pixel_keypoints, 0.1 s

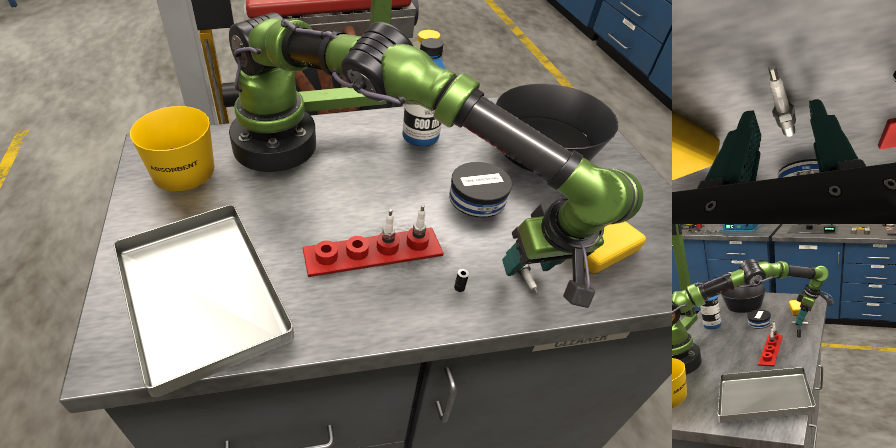R 289 58 751, -4 40 91, -99 12 -9, 46. Camera 609, -2 -70 -71

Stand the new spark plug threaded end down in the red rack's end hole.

R723517511708558509667566510
